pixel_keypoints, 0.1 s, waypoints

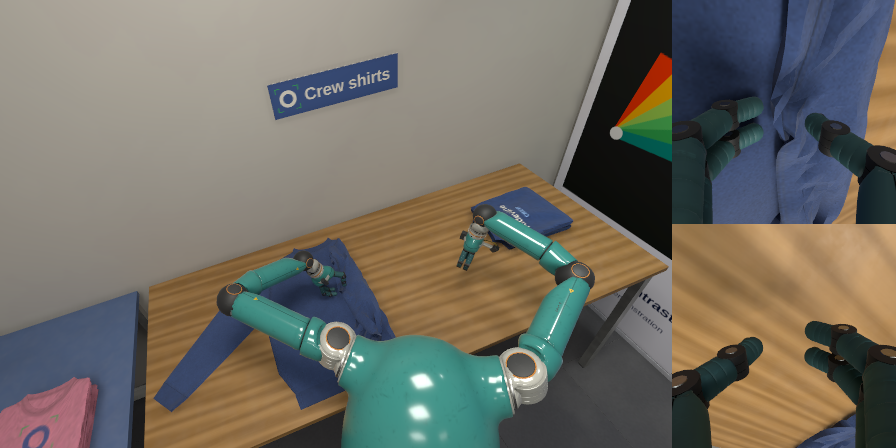R 470 133 1346, -1 69 73, -50 62 -60, 33, tips 0 -26 145, 12 24 147, -12 24 146. L 9 248 1448, 52 51 68, 79 -60 -15, 32, tips 0 25 145, 12 -24 147, -12 -24 146. Base. Camera 1185, -11 -73 -67

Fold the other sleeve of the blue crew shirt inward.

R636521500629547498625558502t500500500i500500500m500500500 L483572494503587496495596494t500500500i500501500m500500500 B500500500
